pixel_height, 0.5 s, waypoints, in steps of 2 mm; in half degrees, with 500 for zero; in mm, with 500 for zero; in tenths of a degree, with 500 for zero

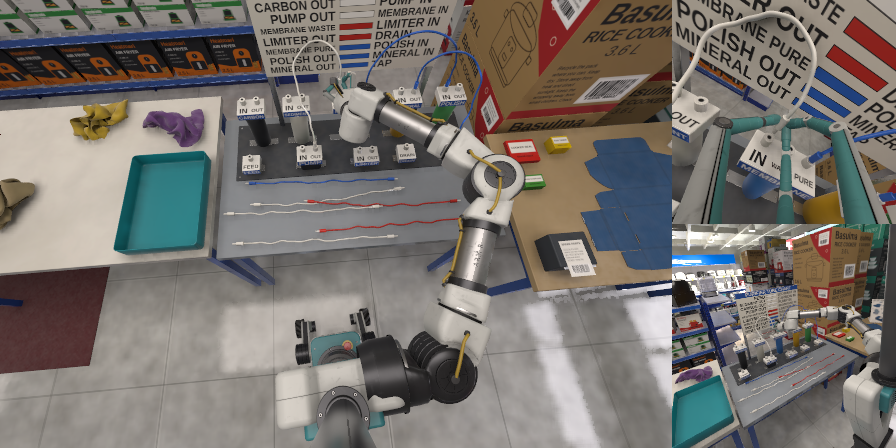R 14 701 775, -12 36 92, 99 0 13, 6, tips 0 -12 198, 2 7 196, -5 7 197. Base. Camera 1736, 0 93 36, 100 0 0

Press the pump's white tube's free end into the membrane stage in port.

R339085509509498494550t500537482i465474475m538474474 B500500500
